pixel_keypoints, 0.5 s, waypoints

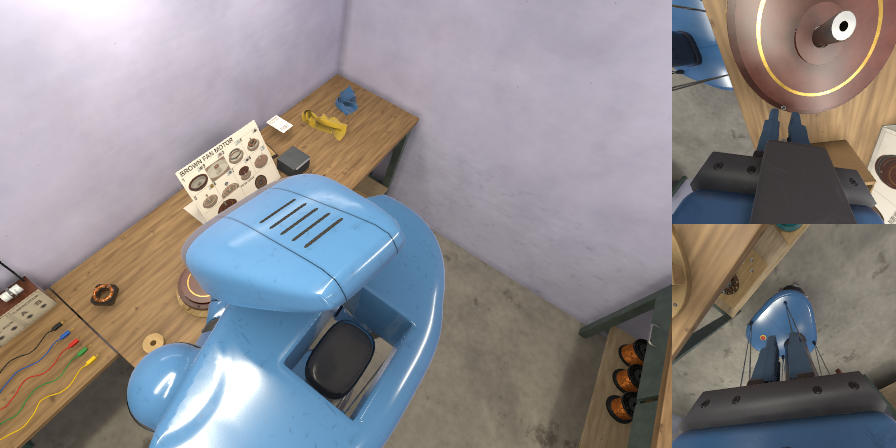R -194 270 1344, -12 55 83, 93 -22 28, 17. L -390 168 1393, -15 56 81, -58 -72 39, 17. Base. Camera 1380, 11 -55 -83

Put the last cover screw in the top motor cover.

R446588500441611500451607500 L376573436377582445383594448 B500500500
